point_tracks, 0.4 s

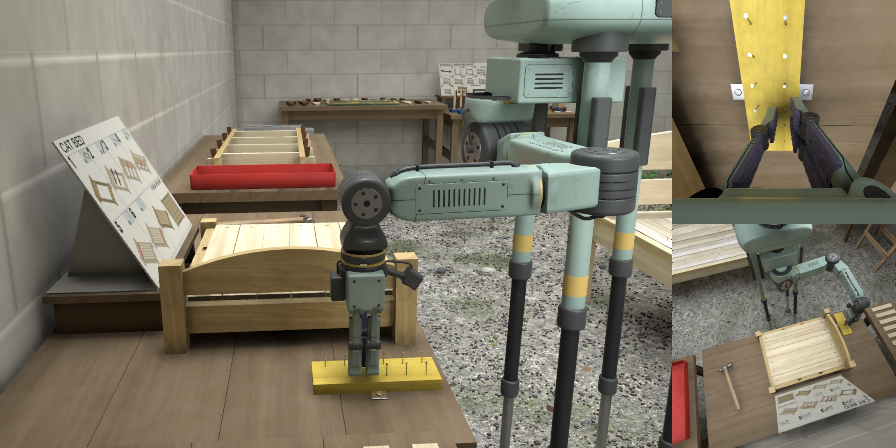R 39 201 955, 1 96 26, 8 26 -96, 16. Base. Camera 489, -1 -96 -26
0: (362.0, 282.2, 0.923)
1: (360.1, 352.9, 0.972)
2: (362.9, 364.2, 0.938)
base: (0.000, 0.000, 0.000)

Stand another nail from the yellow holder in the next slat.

0: (362.0, 287.7, 0.926)
1: (360.1, 358.0, 0.974)
2: (362.9, 369.4, 0.940)
